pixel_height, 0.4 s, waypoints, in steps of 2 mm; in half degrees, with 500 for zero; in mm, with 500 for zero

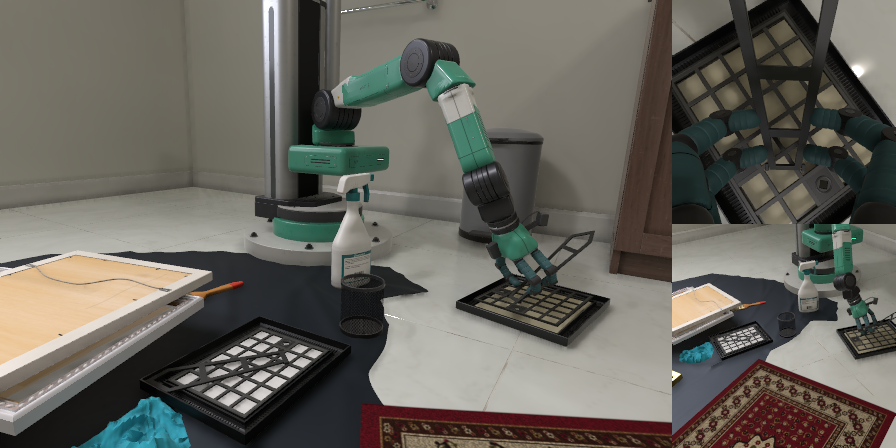R 424 313 837, 50 87 6, 19 -5 -98, 38, tips 18 -26 131, 18 28 131, -18 25 131, -18 -23 131. Camera 367, 0 22 98, 100 -2 0

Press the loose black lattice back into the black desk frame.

R531288023499501499485t500510496i500485494m500488495r500511495
